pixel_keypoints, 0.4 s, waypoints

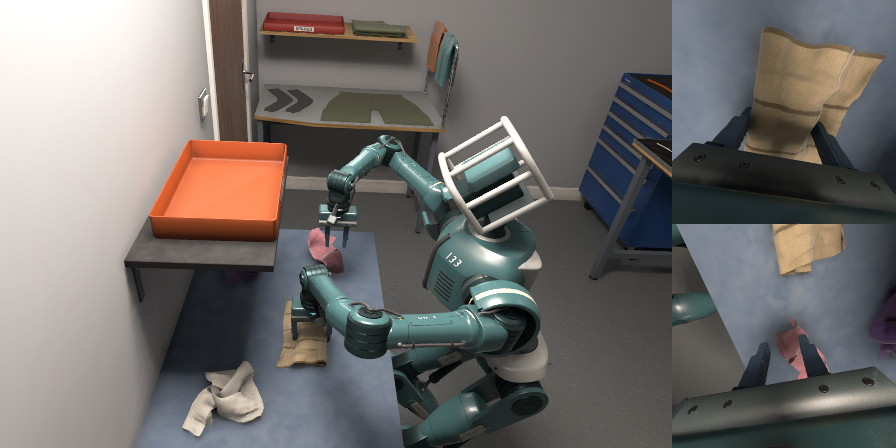R 0 56 1483, -6 83 55, -100 -4 -4, 41. L -68 307 1344, -6 83 55, -100 -4 -5, 81. Base. Camera 1028, 6 -83 -56

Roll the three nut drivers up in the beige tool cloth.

R501476500509527500489525500 L476617499457664500491666499 B500499500
